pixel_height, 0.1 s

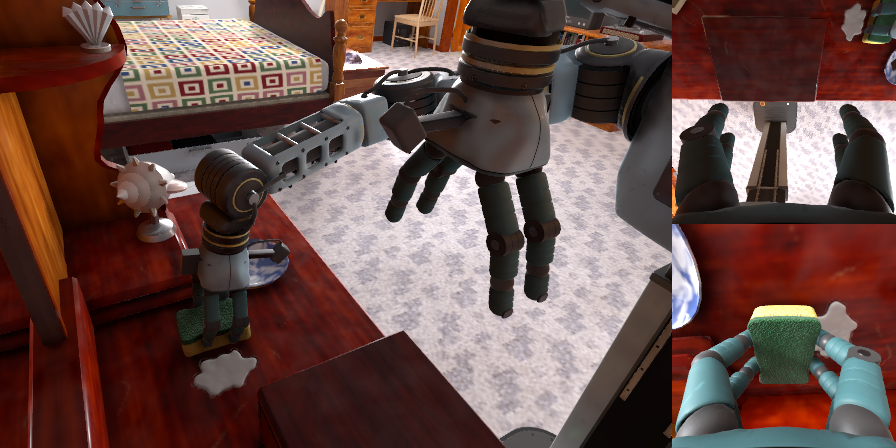R -144 479 455, -16 99 -7, 41 0 -91, 49, tips 19 -32 132, 19 33 131, -19 33 132, -19 -33 132. L 116 211 299, 0 100 0, -48 0 88, 112, tips 19 66 131, 19 -66 131, -19 -66 131, -19 66 131. Camera 519, 3 55 83, 100 -6 0

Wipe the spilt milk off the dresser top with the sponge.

R214319037500500501485t500504499i500496500m500495499r500505499 L458241308500500500500
